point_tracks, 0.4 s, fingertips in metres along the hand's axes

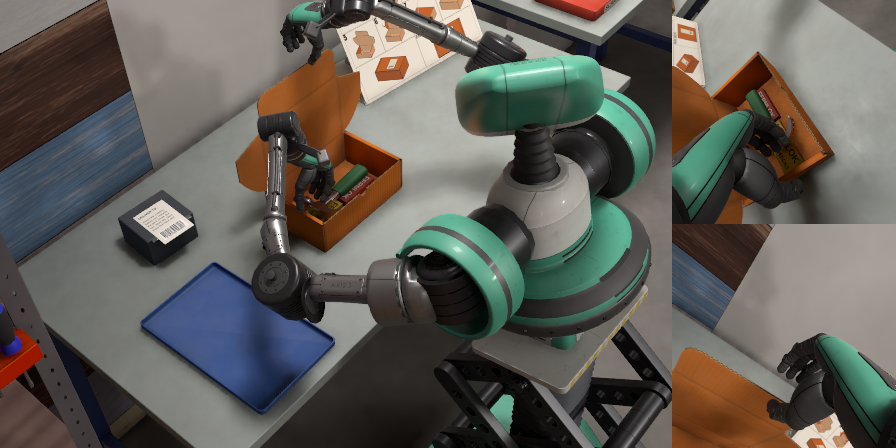R -68 -342 1767, -11 58 81, -75 -58 32, 36, tips 15 21 124, 21 73 125, 4 72 125, -12 72 121, -27 75 109. L -51 -49 1816, -13 83 55, -67 34 -66, 46, tips 15 -16 125, 21 -77 125, 4 -77 125, -12 -77 121, -28 -80 110. Base. Camera 2140, -6 -71 -70
0: (305.7, 4.3, 1.670)
1: (311.3, 58.5, 1.758)
2: (290.6, 43.8, 1.776)
3 thumb: (0.015, 0.021, 0.124)
4 index: (0.021, 0.073, 0.125)
5 middle: (0.004, 0.072, 0.125)
6 ring: (-0.012, 0.072, 0.121)
7 little: (-0.027, 0.075, 0.109)
10: (317.1, 148.1, 1.750)
11: (299.0, 204.4, 1.794)
12: (321.1, 194.2, 1.838)
13 thumb: (0.015, -0.016, 0.125)
14 index: (0.021, -0.077, 0.125)
15 middle: (0.004, -0.077, 0.125)
16 ring: (-0.012, -0.077, 0.121)
17 little: (-0.028, -0.080, 0.110)
base: (0.000, 0.000, 0.000)

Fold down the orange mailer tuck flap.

0: (303.8, 3.9, 1.671)
1: (309.0, 58.2, 1.759)
2: (288.3, 43.3, 1.776)
5 middle: (0.004, 0.072, 0.126)
7 little: (-0.027, 0.076, 0.109)
10: (317.1, 148.4, 1.750)
11: (298.5, 204.7, 1.793)
12: (321.2, 194.7, 1.837)
